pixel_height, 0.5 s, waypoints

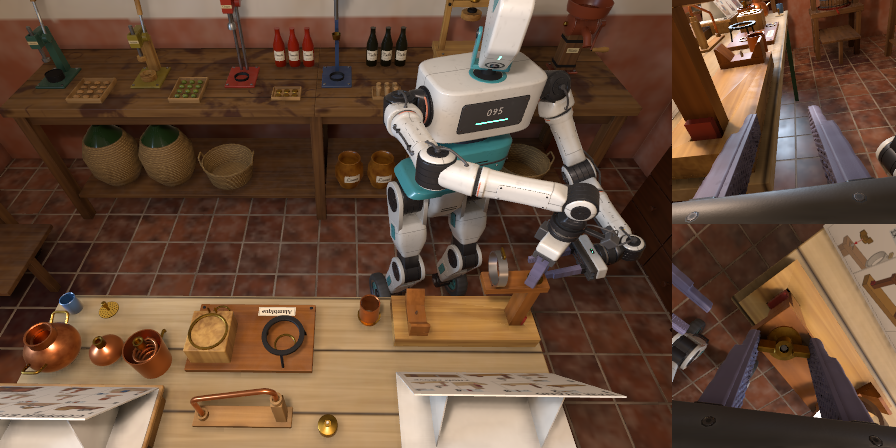R 488 856 588, 1 100 1, -70 1 -71, 51. L 581 1008 718, -96 27 -6, -6 3 100, 52. Base. Camera 1113, -1 75 67, 100 1 0

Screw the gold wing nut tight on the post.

R536274257499556501490 L536267105 B500500500
